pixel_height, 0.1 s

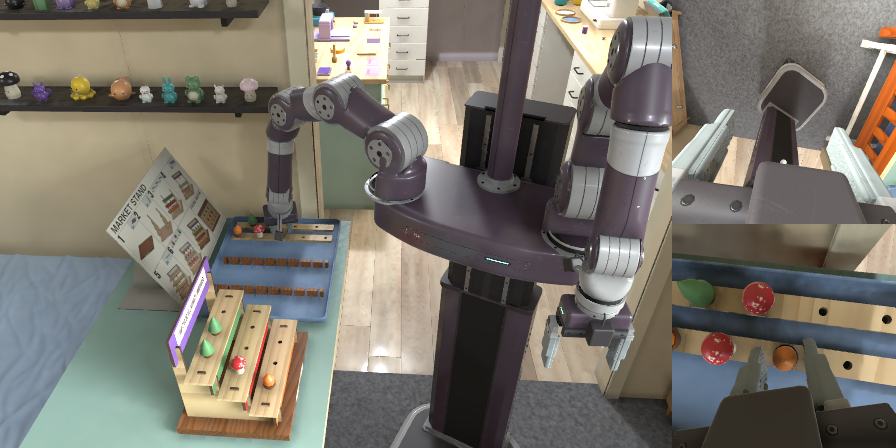R -203 1008 1381, -10 88 46, 98 0 21, 38. L 377 741 627, 0 100 0, -100 0 9, 94. Base. Camera 1054, -2 59 81, 100 4 0

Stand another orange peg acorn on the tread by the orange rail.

R280230034500500500500 L579357313 B500500500
